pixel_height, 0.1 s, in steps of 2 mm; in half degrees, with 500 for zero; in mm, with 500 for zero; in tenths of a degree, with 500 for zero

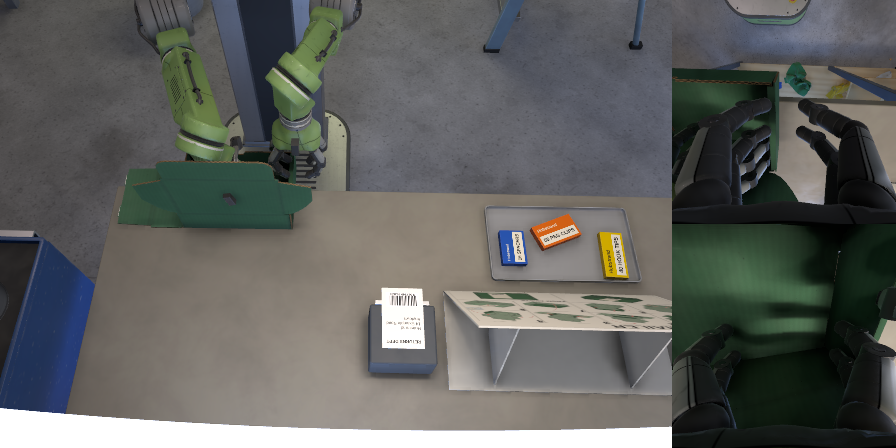R -175 1046 570, 23 97 -1, 97 -23 -1, 113, tips 18 -65 147, 18 65 147, -18 65 147, -18 -63 147. L -81 998 642, -3 100 -4, 100 3 -2, 29, tips 18 23 146, 18 -22 145, -18 -23 146, -18 23 146. Base. Camera 1898, 0 89 45, 100 0 0

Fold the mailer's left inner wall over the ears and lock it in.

R255207423500500497485t500506501i500501499m500501499r500503501 L299168444500500499502t500500500i500498502m500500500r500501500 B500500500
